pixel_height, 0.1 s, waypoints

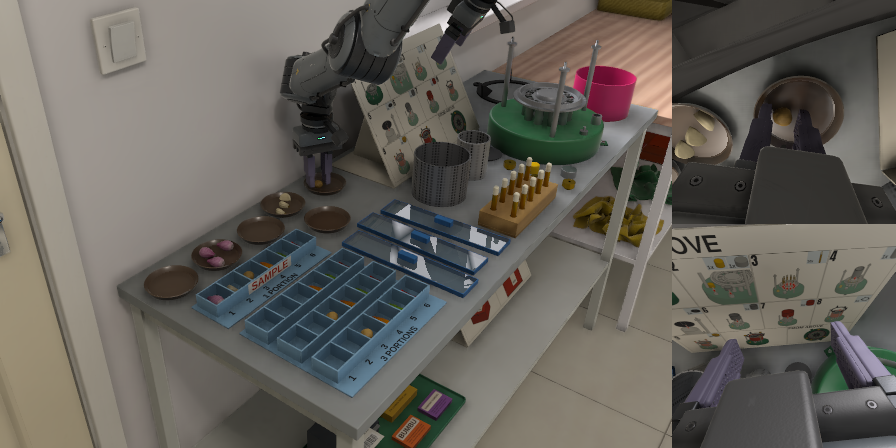R 253 483 1504, -34 87 35, 53 -12 84, 94. L -40 714 1314, 0 100 0, 92 0 38, 26. Base. Camera 739, 0 53 84, 100 0 0

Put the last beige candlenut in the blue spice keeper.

R448046257500500499500 L317179019500501500500 B500500500
